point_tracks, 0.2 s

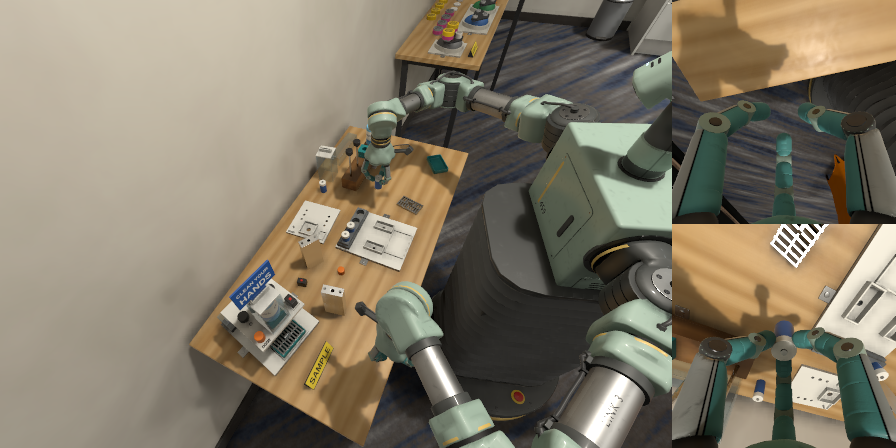R 146 -157 1070, 7 61 79, -53 70 -49, 20, tips 0 -18 145, 16 9 145, -16 9 145. L 131 287 708, 7 61 79, 15 -79 60, 34, tips 0 25 147, 22 -12 147, -22 -13 147. Base. Camera 884, -7 -61 -79
0: (379.2, 149.1, 0.975)
1: (380.4, 173.4, 1.080)
2: (375.0, 180.7, 1.060)
3: (0.000, -0.018, 0.145)
4: (0.016, 0.009, 0.145)
5: (-0.016, 0.009, 0.145)
10: (397.3, 332.4, 0.613)
11: (393.4, 338.1, 0.724)
12: (392.5, 362.8, 0.692)
13: (0.000, 0.025, 0.147)
14: (0.022, -0.012, 0.147)
15: (-0.022, -0.013, 0.147)
base: (0.000, 0.000, 0.000)

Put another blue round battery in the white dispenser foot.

0: (363.0, 163.4, 0.927)
1: (364.8, 188.7, 1.028)
2: (361.0, 193.8, 1.016)
3: (0.000, -0.008, 0.140)
4: (0.001, 0.001, 0.137)
5: (-0.001, 0.001, 0.137)
10: (397.4, 332.6, 0.613)
11: (393.4, 338.2, 0.724)
12: (392.5, 362.9, 0.692)
